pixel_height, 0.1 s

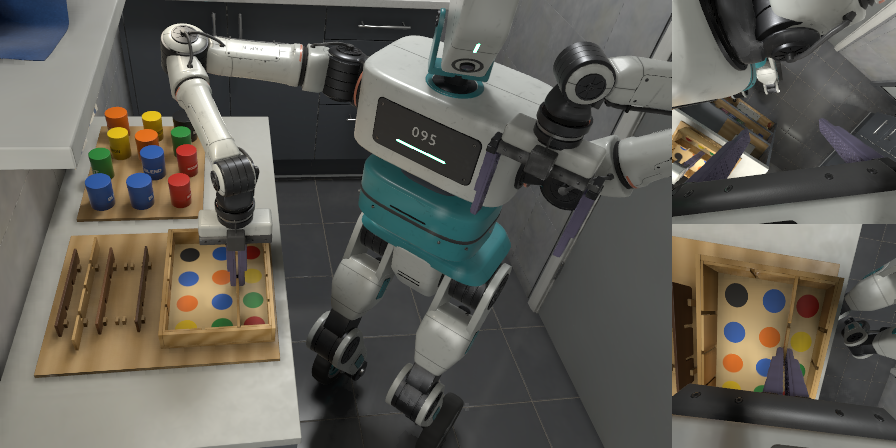R -114 871 753, 0 100 0, 99 0 14, 4. L 336 578 642, 0 100 0, 80 0 -59, 128. Base. Camera 911, 6 68 73, 100 -9 0

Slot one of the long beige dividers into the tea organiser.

R237277040500500500516 L517224333 B500500500
